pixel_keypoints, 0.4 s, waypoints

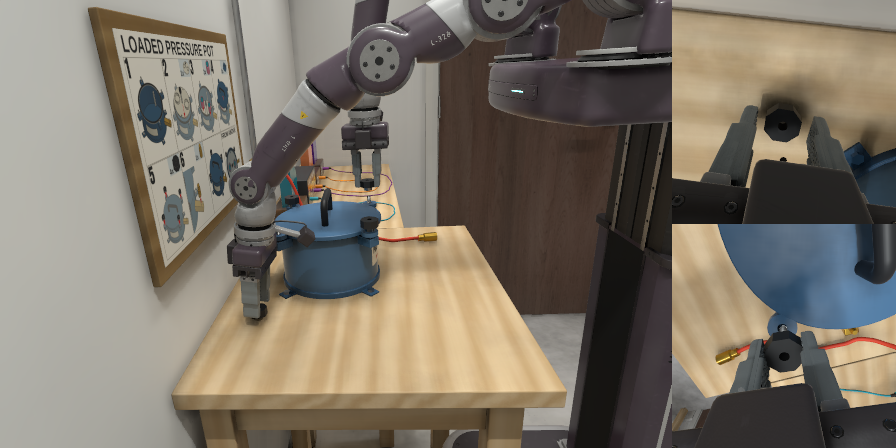R 69 -95 949, 7 94 34, -98 0 20, 31. L -143 141 782, -4 93 36, 15 -35 93, 46. Base. Camera 1243, -7 -94 -34

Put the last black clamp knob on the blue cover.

R529369510541450511522450509 L420533505424617482419629529 B500500500
